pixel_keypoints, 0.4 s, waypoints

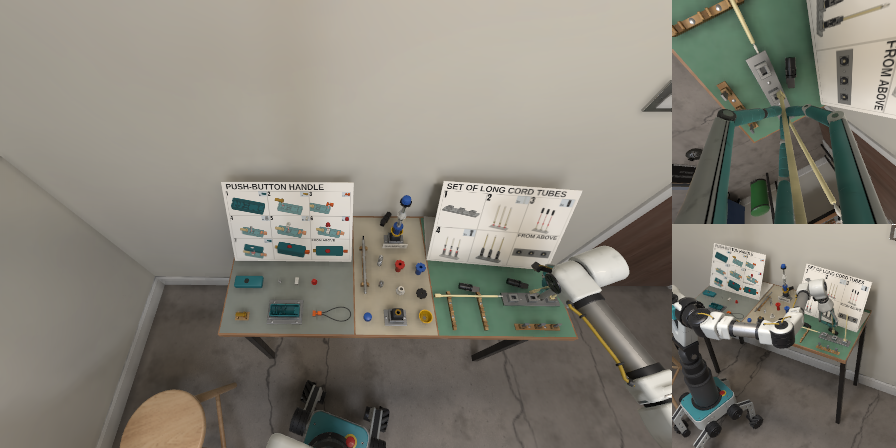R 637 195 929, 23 35 91, 78 -63 4, 3, tips 0 -10 199, 7 5 199, -4 3 198. Base. Camera 1011, -1 -54 -84

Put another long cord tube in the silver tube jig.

R722588517707598515710594514t500504499i498496499m501499500 B500500500
